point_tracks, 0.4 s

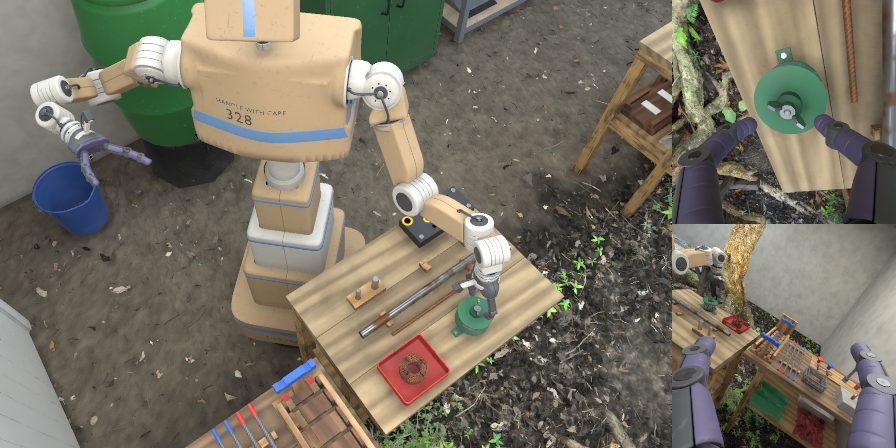R -502 -124 1315, 78 56 -27, -55 40 -74, 126, tips 0 -74 146, 0 74 147. L 376 208 1475, 9 61 78, -36 -72 60, 54, tips 0 37 145, 0 -34 146. Base. Camera 1500, -1 -52 -85
0: (85.5, 142.5, 1.348)
1: (144.4, 159.6, 1.369)
2: (92.5, 180.3, 1.261)
3: (0.000, -0.074, 0.146)
4: (0.000, 0.074, 0.147)
10: (484.4, 277.7, 1.381)
11: (471.6, 291.2, 1.498)
12: (486.1, 314.0, 1.453)
13: (0.000, 0.037, 0.145)
14: (0.000, -0.034, 0.146)
base: (0.000, 0.000, 0.000)

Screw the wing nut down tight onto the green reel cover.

0: (85.4, 142.5, 1.348)
1: (144.3, 159.6, 1.369)
2: (92.3, 180.3, 1.262)
10: (469.9, 254.0, 1.387)
11: (461.8, 278.1, 1.493)
12: (482.9, 296.1, 1.433)
13: (0.000, 0.040, 0.146)
14: (0.000, -0.039, 0.146)
